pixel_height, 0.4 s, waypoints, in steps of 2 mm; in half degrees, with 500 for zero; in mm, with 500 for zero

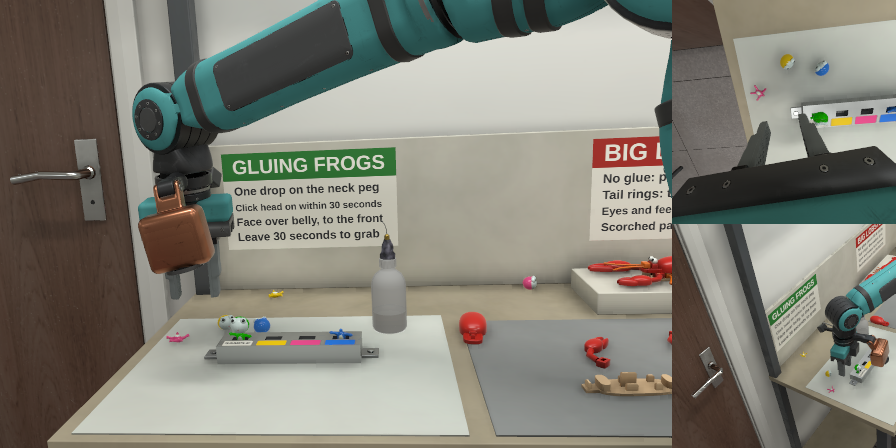R -197 230 751, -1 100 5, 100 0 5, 40. Camera 1122, -1 20 98, 100 5 0

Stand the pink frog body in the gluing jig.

R179305430512431504500
